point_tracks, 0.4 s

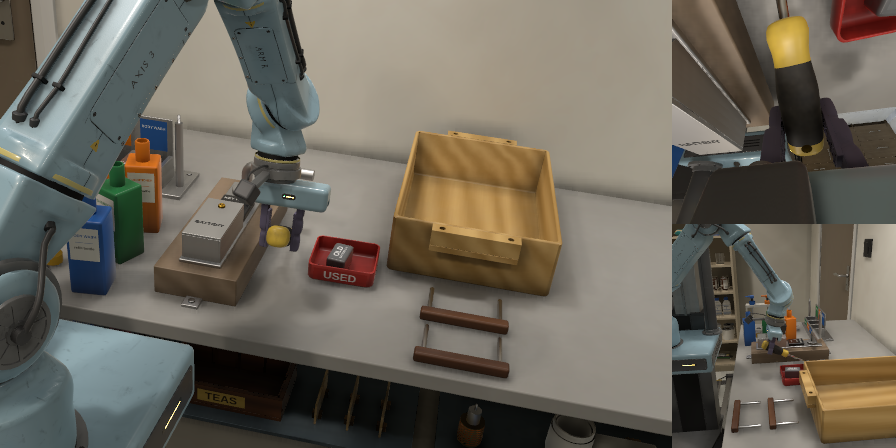R -95 20 1085, -13 95 28, 99 15 -8, 32. Camera 632, 9 -87 -49
0: (276.8, 154.3, 1.052)
1: (249.9, 234.1, 1.087)
2: (285.6, 239.8, 1.083)

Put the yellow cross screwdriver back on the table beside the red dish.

0: (268.1, 199.2, 1.041)
1: (247.4, 272.2, 1.097)
2: (278.8, 277.2, 1.094)
